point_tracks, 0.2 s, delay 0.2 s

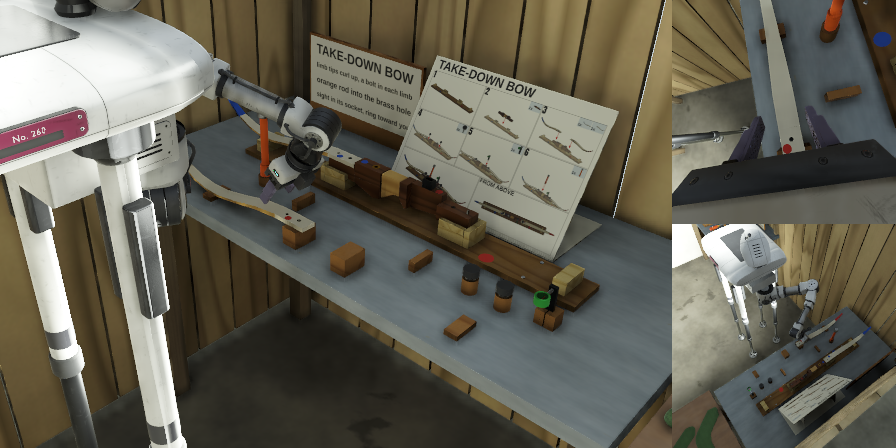R -123 -68 1601, -42 49 76, 69 -37 62, 58. Base. Camera 1682, 1 -85 -53
0: (298.5, 159.0, 1.510)
1: (262.8, 197.0, 1.577)
2: (290.0, 184.4, 1.626)
base: (0.000, 0.000, 0.000)

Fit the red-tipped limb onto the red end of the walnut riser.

0: (286.9, 166.7, 1.548)
1: (252.2, 203.1, 1.615)
2: (279.1, 190.6, 1.663)
